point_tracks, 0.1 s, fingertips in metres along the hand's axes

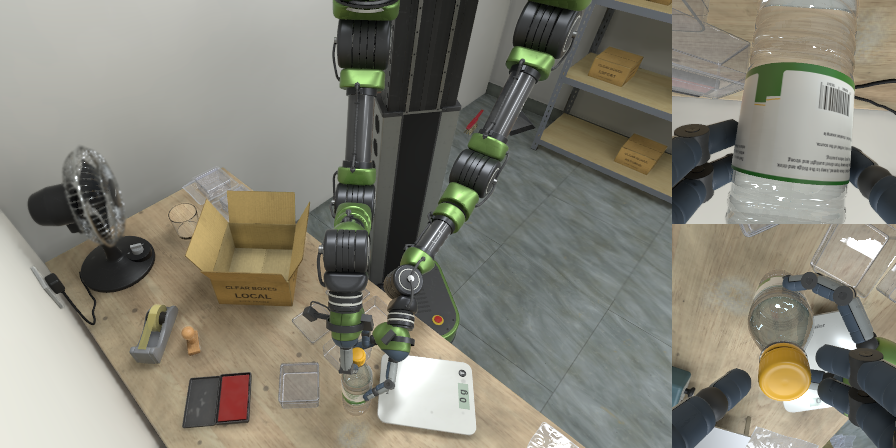R 40 254 839, 18 71 68, 24 -70 67, 40, tips 0 -29 145, 12 28 146, -12 28 147. L 44 337 926, -69 73 -3, 63 56 -54, 56, tips 0 41 145, 12 -33 147, -12 -32 147. Camera 1867, -1 -69 -72
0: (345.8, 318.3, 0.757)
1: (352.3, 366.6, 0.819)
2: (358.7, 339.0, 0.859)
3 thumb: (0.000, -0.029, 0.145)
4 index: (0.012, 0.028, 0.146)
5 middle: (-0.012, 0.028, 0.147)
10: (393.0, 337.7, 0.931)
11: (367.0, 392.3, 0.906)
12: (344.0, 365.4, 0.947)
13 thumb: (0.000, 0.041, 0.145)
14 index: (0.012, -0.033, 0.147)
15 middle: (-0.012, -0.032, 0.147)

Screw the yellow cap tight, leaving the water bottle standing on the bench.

0: (345.9, 317.9, 0.757)
1: (352.7, 366.4, 0.819)
2: (358.8, 338.7, 0.859)
3 thumb: (0.000, -0.028, 0.145)
4 index: (0.012, 0.027, 0.146)
10: (393.2, 337.2, 0.930)
11: (364.9, 389.1, 0.909)
12: (346.3, 367.4, 0.943)
13 thumb: (0.000, 0.023, 0.142)
14 index: (0.012, -0.019, 0.143)
15 middle: (-0.012, -0.016, 0.143)
